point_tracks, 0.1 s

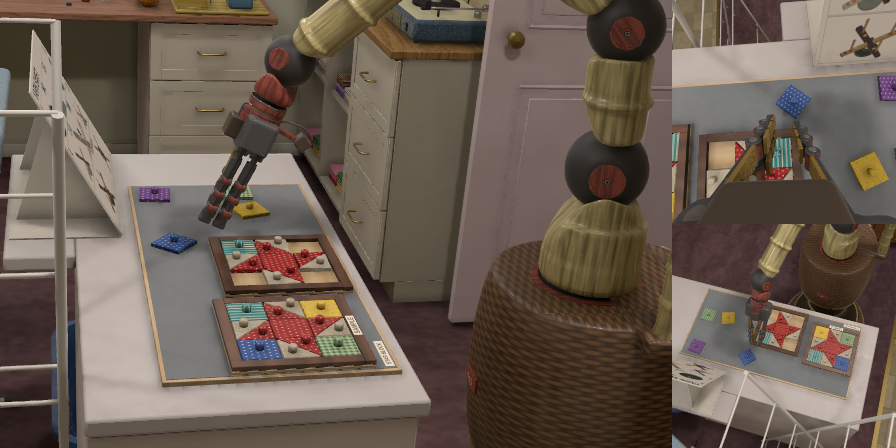R -201 -24 1846, -46 85 27, -20 -39 90, 26. Camera 795, 8 -92 -39
0: (245.5, 145.7, 1.814)
1: (214.8, 213.9, 1.825)
2: (211.8, 203.2, 1.867)

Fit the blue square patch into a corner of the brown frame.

0: (230.7, 144.2, 1.808)
1: (197.5, 210.7, 1.826)
2: (199.6, 200.2, 1.868)
